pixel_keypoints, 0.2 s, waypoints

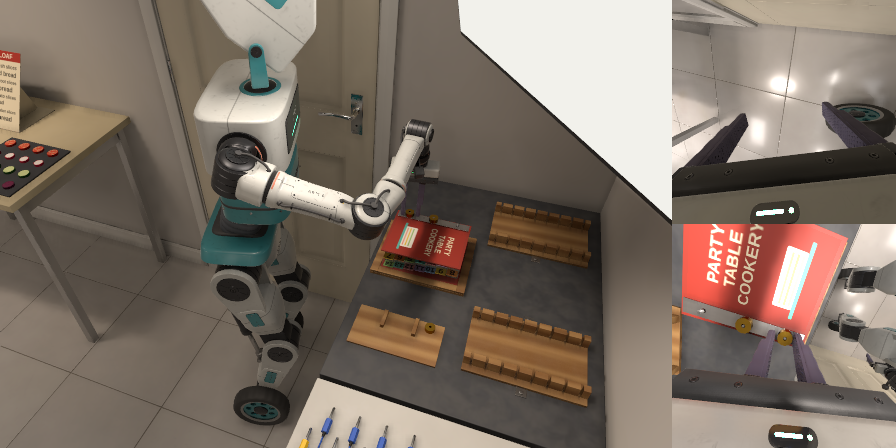R 215 -39 1453, 2 75 66, -98 -11 16, 31. L -392 111 2086, -32 68 65, 94 28 18, 128. Base. Camera 1860, -2 -75 -67

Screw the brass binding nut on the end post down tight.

R576428500582477504564480496 L411509500 B500500500
